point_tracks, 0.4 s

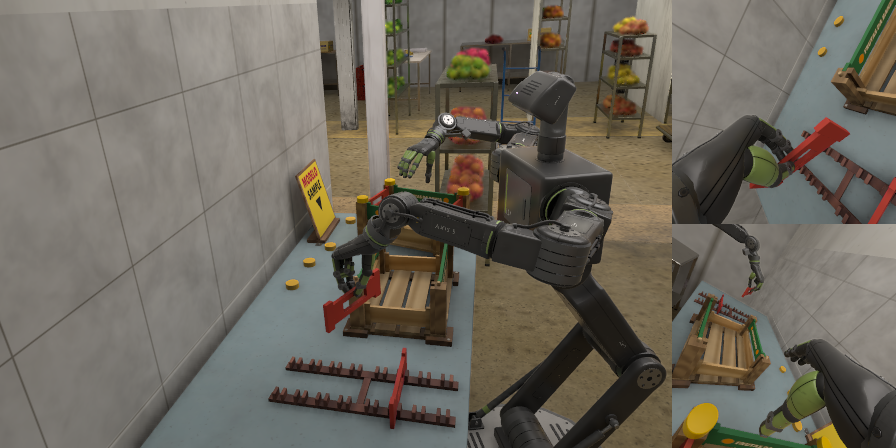R 270 -153 1685, -21 97 8, -66 -8 -75, 96, tips 15 -12 123, 21 106 124, 4 106 125, -13 107 122, -28 104 102. L 37 142 1117, -7 98 21, 78 19 -60, 4, tips 15 -36 124, 25 -55 125, 6 -55 125, -10 -41 57, -22 -41 52. Base. Camera 804, -7 -92 -39
0: (425.9, 140.0, 1.675)
1: (426.8, 178.8, 1.729)
2: (407.8, 173.5, 1.642)
3: (0.015, -0.012, 0.123)
4: (0.021, 0.106, 0.124)
5: (0.004, 0.106, 0.125)
6: (-0.013, 0.107, 0.122)
7: (-0.028, 0.104, 0.102)
10: (356.7, 234.6, 1.092)
11: (356.5, 289.8, 1.110)
12: (347.7, 286.8, 1.124)
13: (0.015, -0.036, 0.124)
14: (0.025, -0.055, 0.125)
15: (0.006, -0.055, 0.125)
16: (-0.010, -0.041, 0.057)
17: (-0.022, -0.041, 0.052)
base: (0.000, 0.000, 0.000)

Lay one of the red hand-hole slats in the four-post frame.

0: (425.8, 140.1, 1.676)
1: (426.7, 178.8, 1.729)
2: (407.7, 173.6, 1.642)
10: (373.5, 216.2, 1.169)
11: (369.4, 267.5, 1.190)
12: (363.7, 264.7, 1.206)
13: (0.016, -0.052, 0.119)
14: (0.022, -0.047, 0.122)
15: (0.005, -0.048, 0.122)
16: (-0.010, -0.043, 0.056)
17: (-0.021, -0.041, 0.051)
